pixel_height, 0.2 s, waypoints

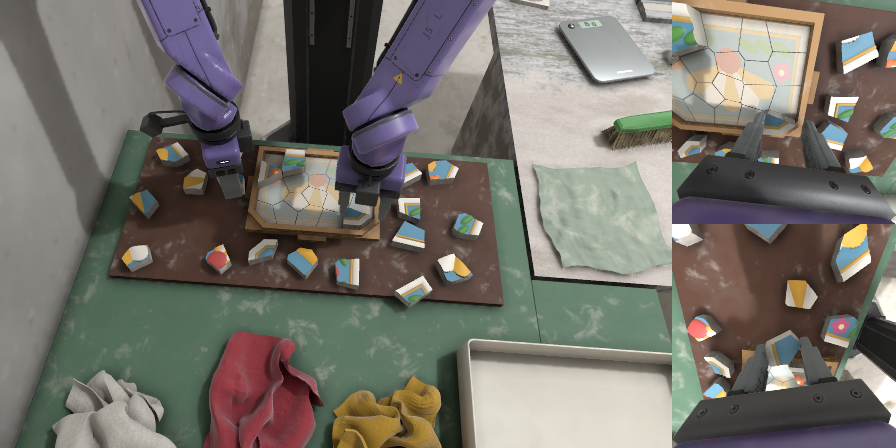R -143 635 425, 0 100 0, -24 0 97, 46. L 75 641 378, 0 100 0, 99 0 -14, 52. Camera 704, 4 88 47, 100 -5 0

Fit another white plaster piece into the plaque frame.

R249182079500514500491 L381187066500539500493
